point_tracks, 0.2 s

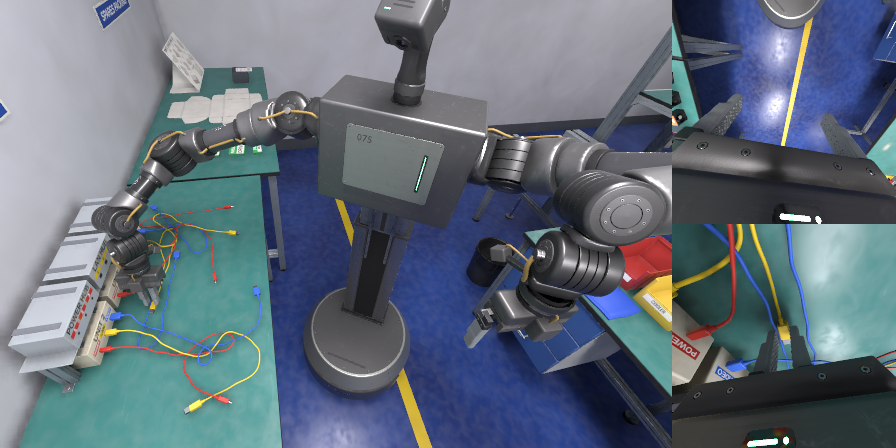R -568 235 932, -2 85 53, 99 -6 13, 17. L 293 197 533, -5 71 71, 99 -7 14, 110. Camera 883, 5 -70 -71
0: (137.6, 269.7, 0.867)
1: (144.0, 300.0, 0.929)
2: (157.0, 298.9, 0.934)
10: (536.7, 298.5, 0.449)
11: (534.2, 330.3, 0.542)
12: (467.0, 339.1, 0.524)

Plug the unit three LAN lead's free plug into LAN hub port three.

0: (138.1, 270.6, 0.870)
1: (144.4, 300.8, 0.931)
2: (157.4, 299.6, 0.936)
10: (536.7, 298.5, 0.449)
11: (534.3, 330.3, 0.542)
12: (467.0, 339.0, 0.524)
